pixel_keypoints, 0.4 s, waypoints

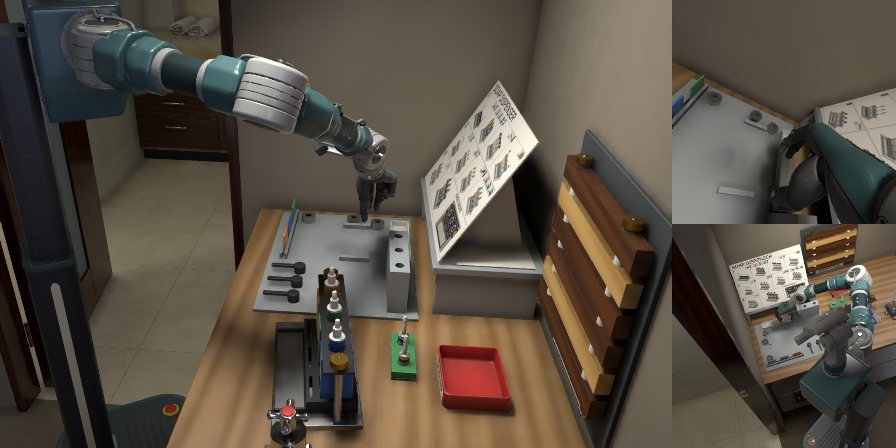R 75 -32 1379, -2 88 48, 35 -45 83, 46, tips 15 16 125, 24 78 126, 6 77 125, -10 41 66, -21 39 60. Base. Camera 750, 2 -88 -47

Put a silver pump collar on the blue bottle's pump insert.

R544415616541488613542472608t500500500i500500500m500500500r500500499l500500500 B500500500
